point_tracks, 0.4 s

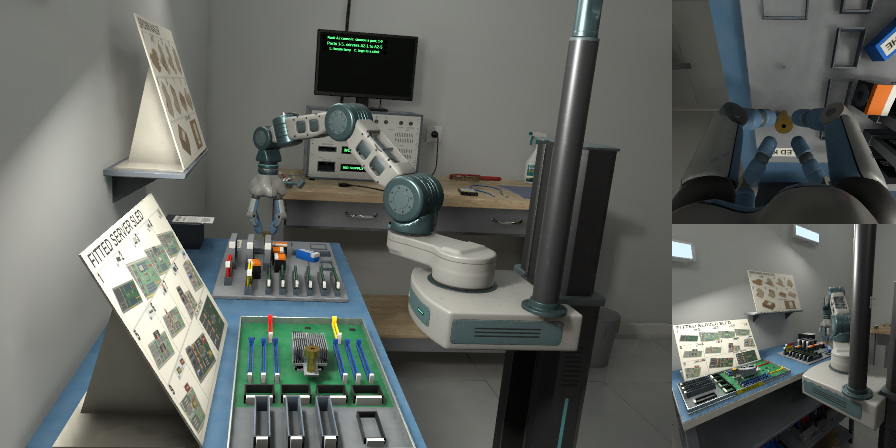R -206 9 1795, -6 97 22, -63 13 -77, 36, tips 0 -27 157, 27 0 157, 0 27 158, -28 0 157. Base. Camera 486, 7 -97 -22
0: (266.6, 185.8, 1.768)
1: (271.8, 224.6, 1.816)
2: (258.2, 227.2, 1.773)
3: (0.000, -0.027, 0.157)
4: (0.027, 0.000, 0.157)
5: (0.000, 0.027, 0.158)
6: (-0.028, 0.000, 0.157)
base: (0.000, 0.000, 0.000)

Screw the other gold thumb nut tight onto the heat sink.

0: (267.0, 190.4, 1.772)
1: (272.3, 229.1, 1.819)
2: (258.6, 231.8, 1.777)
5: (0.000, 0.028, 0.158)
6: (-0.028, 0.000, 0.158)
